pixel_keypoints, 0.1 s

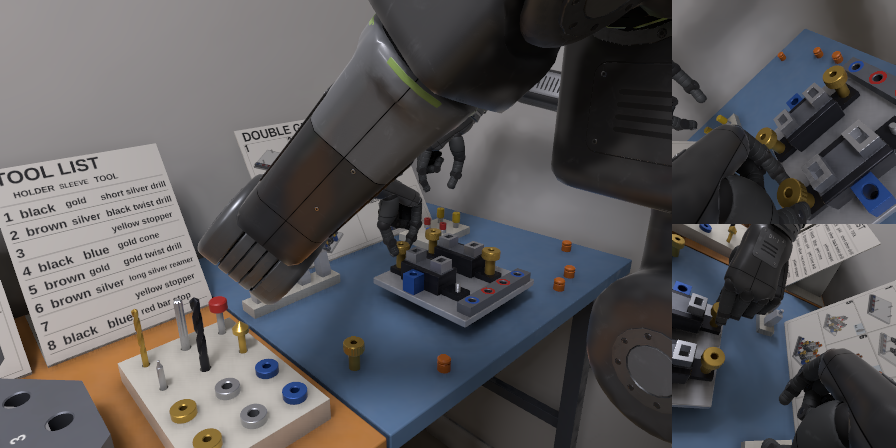R 201 -78 950, 5 93 36, -97 13 -19, 21, tips 15 22 124, 15 73 125, 6 44 74, -10 40 66, -22 39 60. L 108 36 833, 4 93 36, -83 23 -50, 10, tips 23 -30 124, 15 -64 125, 7 -45 63, -10 -41 57, -22 -41 51. Base. Camera 425, -4 -93 -36

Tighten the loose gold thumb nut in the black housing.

R603346500610437499592441500t500500500i500500500m500500500r500500500l500500500 L563427498558531502568527495t494460480i508540478m500499499r500498499l500499499
